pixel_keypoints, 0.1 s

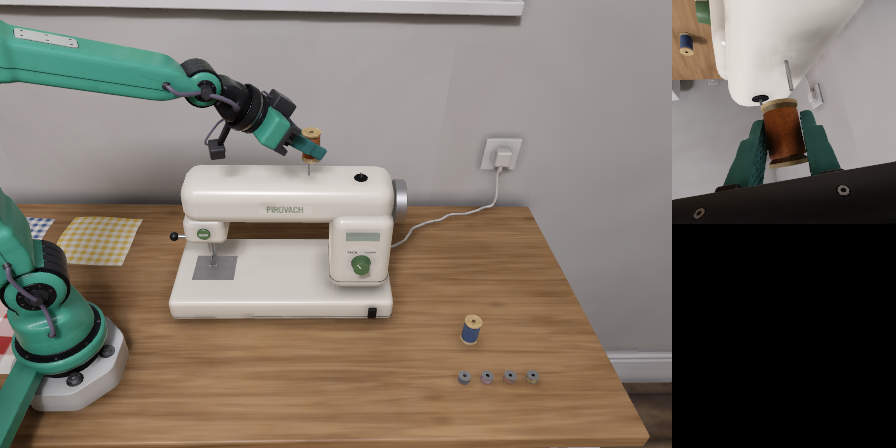R -39 -128 868, 67 29 68, -45 -56 69, 31. Camera 775, 3 -78 -62

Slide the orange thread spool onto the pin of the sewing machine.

R417334512478388517467370508
